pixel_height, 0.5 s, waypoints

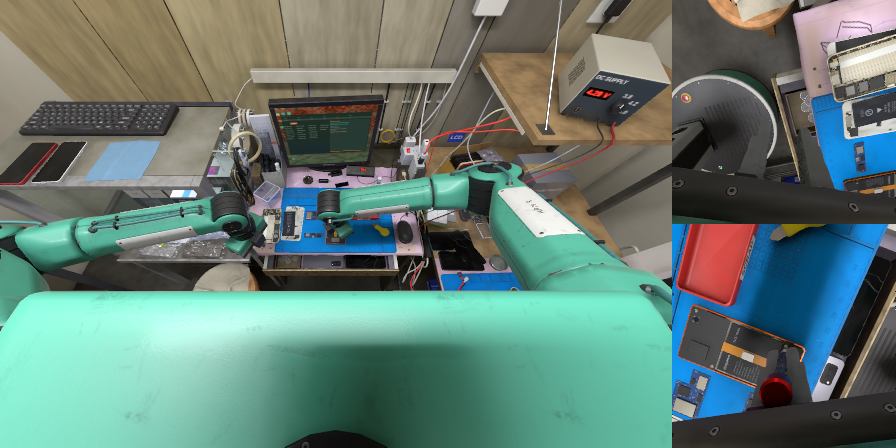R 26 699 368, 20 97 15, 52 2 -86, 6. L -237 631 272, 0 100 0, 41 0 91, 26. Base. Head 0 60. Camera 765, 0 87 50, 100 0 0

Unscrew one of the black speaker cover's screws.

R342229067498632503494 L257248134 B500500500
